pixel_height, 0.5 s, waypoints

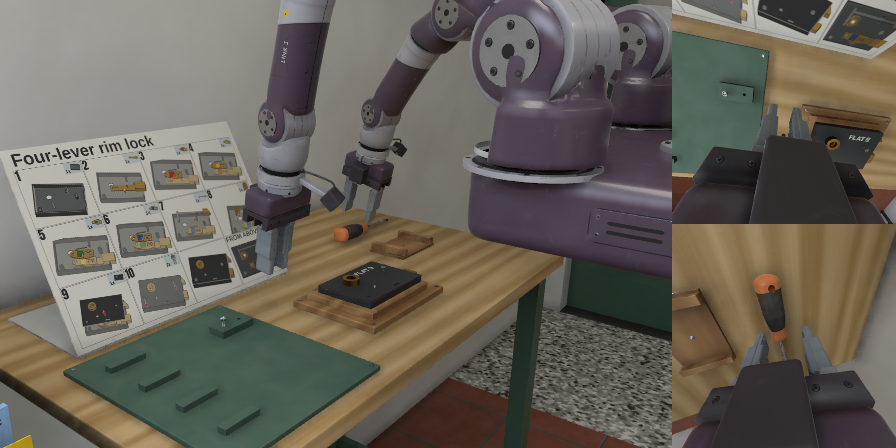R 55 375 1356, -17 97 20, -79 -25 55, 50. L -92 341 932, -12 98 14, 62 -4 79, 20. Base. Camera 424, 0 29 96, 100 -1 0

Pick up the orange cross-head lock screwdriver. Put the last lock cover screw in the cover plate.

R358209049 L226291060486499488500 B501500500
